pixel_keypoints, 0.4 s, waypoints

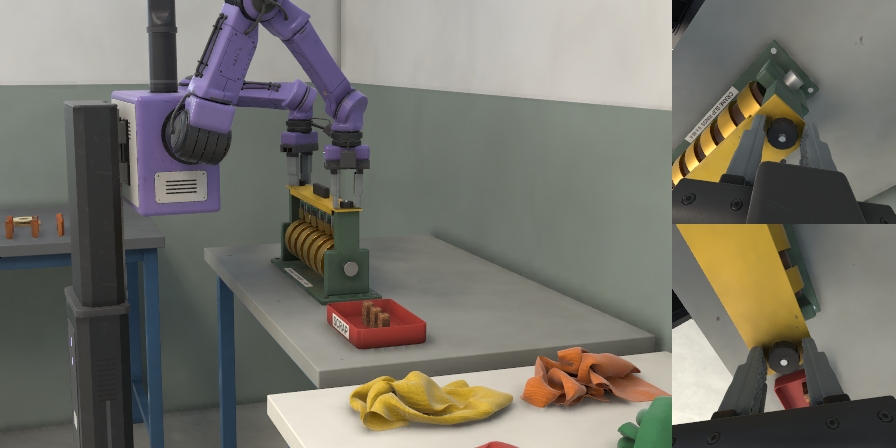R 23 -49 2103, 0 99 17, 100 -2 9, 37. L -92 -112 2461, 0 99 17, 61 -14 78, 37. Base. Camera 1356, 0 -98 -17

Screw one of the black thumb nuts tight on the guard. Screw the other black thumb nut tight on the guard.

R510383500503467490516463510 L463363500460431502466436498 B500500500
